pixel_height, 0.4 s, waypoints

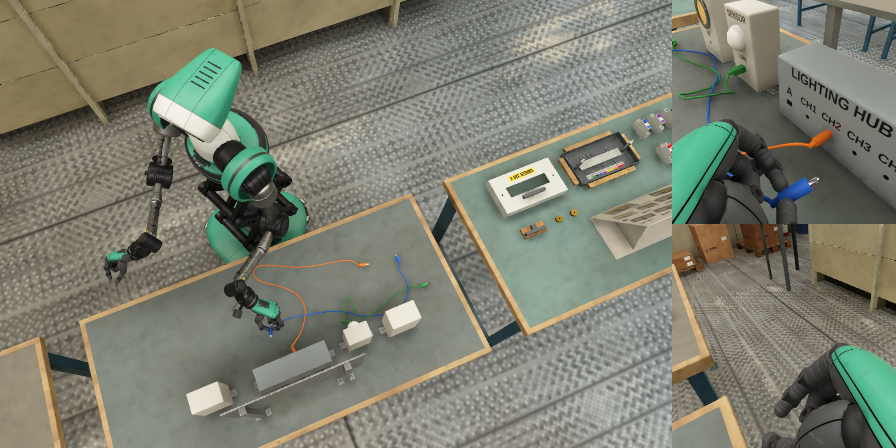R -813 1781 498, -31 71 -64, -91 -3 41, 6, tips 15 32 125, 16 62 125, 6 44 74, -10 40 66, -21 39 59. L -250 1877 326, 4 82 -57, -100 2 -4, 1, tips 18 -35 106, 19 -57 108, 6 -45 64, -10 -43 57, -21 -41 52. Base. Camera 1948, -1 93 37, 100 1 0

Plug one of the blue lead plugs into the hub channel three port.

R113277168501499500499t500500500i500500500m500500499r500500500l500500500 L273332052519478497499t501495498i501504498m500500500r499499499l500500499 B500500500
